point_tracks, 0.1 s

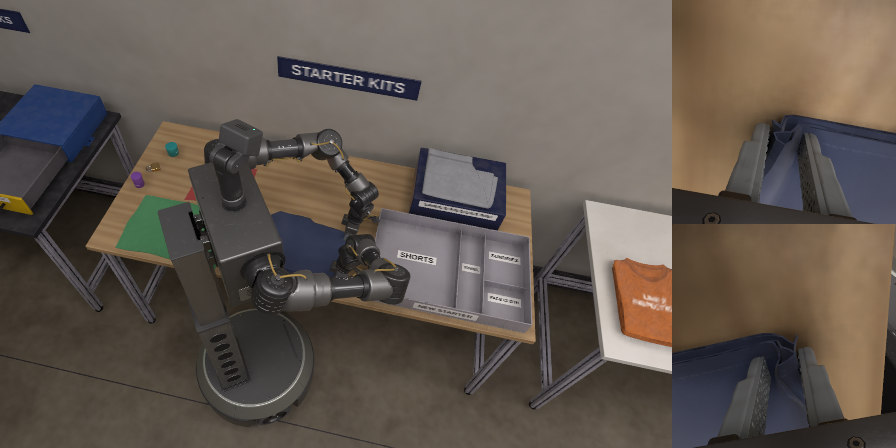R 1 217 1894, -24 50 83, -20 81 -54, 24. L 46 46 2018, -25 57 78, -19 77 -61, 24. Base. Camera 1681, 5 -58 -81
0: (343.0, 265.3, 1.794)
1: (336.4, 273.3, 1.906)
2: (334.1, 283.2, 1.882)
10: (354.1, 217.6, 1.924)
11: (345.1, 238.2, 2.004)
12: (346.9, 230.0, 2.032)
base: (0.000, 0.000, 0.000)

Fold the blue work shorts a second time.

0: (343.2, 265.2, 1.797)
1: (336.4, 274.2, 1.907)
2: (334.5, 282.5, 1.887)
10: (353.9, 218.7, 1.925)
11: (345.1, 238.5, 2.008)
12: (346.6, 231.5, 2.031)
